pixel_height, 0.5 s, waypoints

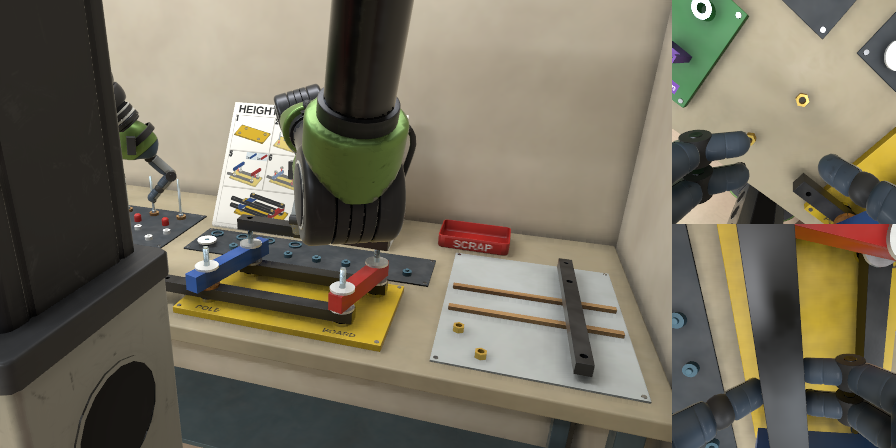R -35 393 909, -3 100 -10, -29 -10 -95, 20, tips 0 -19 128, 12 17 130, -12 18 130. L -366 360 974, -5 100 -2, 95 5 32, 43, tips 0 31 130, 12 -30 131, -12 -30 131. Base. Camera 496, 1 38 93, 100 -2 0

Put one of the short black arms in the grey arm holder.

R311225123500500500485t500510495i500490496m500491496 L134202136500500500500t500500500i500500500m500500500 B500500500
